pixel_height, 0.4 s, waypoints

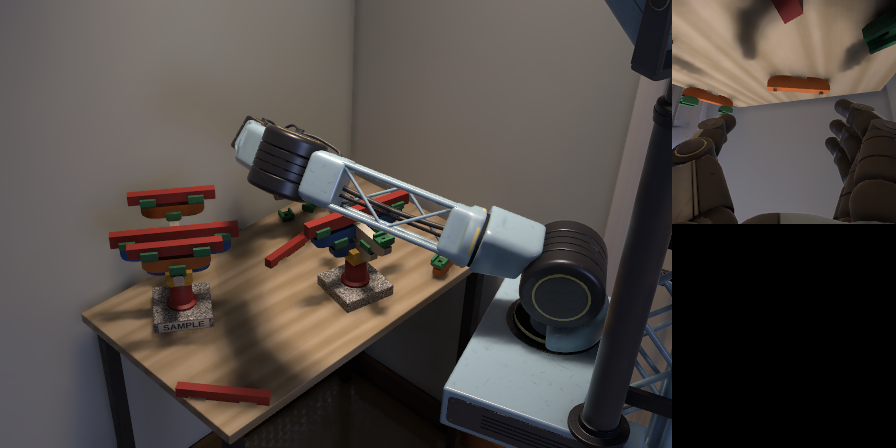R 34 1106 1796, 73 62 27, -34 -1 94, 130, tips 0 -79 176, 30 75 178, 0 75 178, -30 75 178. Camera 1226, 1 56 83, 100 -1 0

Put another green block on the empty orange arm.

R335181145492458517474t500511499i500482500m500482500r500482500
